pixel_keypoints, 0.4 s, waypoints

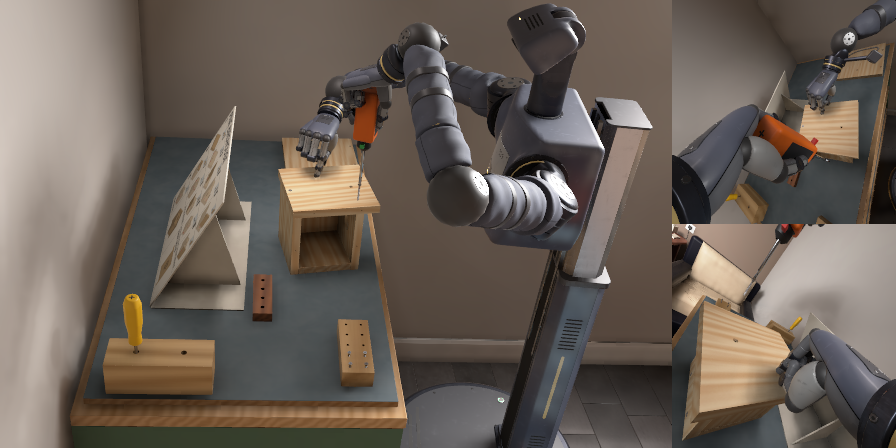R -42 -118 1804, -22 97 10, -23 4 -97, 0, tips 21 44 80, 17 50 125, 6 44 74, -10 40 66, -22 38 60. L 53 -203 1550, -11 82 57, 76 43 -48, 33, tips 31 -20 124, 22 -71 126, 5 -64 125, -10 -43 56, -22 -42 51. Base. Camera 1093, 8 -83 -55

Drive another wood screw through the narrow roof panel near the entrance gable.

R490350502481428503478428503t500500501i499502500m500500501r500500500l501500501 L527231555526320554512311549t496466490i499518495m500515493r500500500l500500500 B500500500
